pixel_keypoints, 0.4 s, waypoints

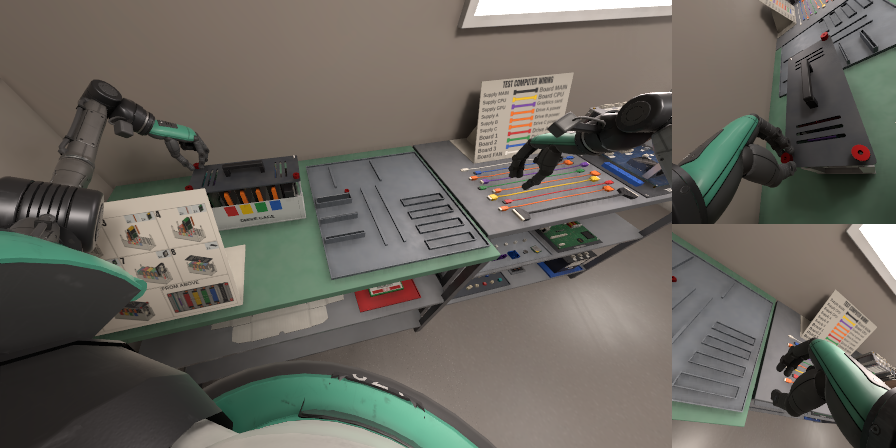R 436 -107 523, 2 65 76, 2 -76 65, 28, tips 15 25 124, 24 68 125, 7 68 125, -10 40 66, -21 39 60. L -411 -176 660, -1 64 77, -82 44 -37, 11, tips 16 -32 125, 24 -55 125, 6 -60 126, -10 -42 56, -22 -42 51. Base. Head 17 49. Camera 571, -1 -64 -77

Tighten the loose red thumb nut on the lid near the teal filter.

R722356501t500500500i500499500m500500500r500500500l500500500 L338347499355413489366402508t499505499i500491500m500495500r500501501l500501502 B500500500 E500499
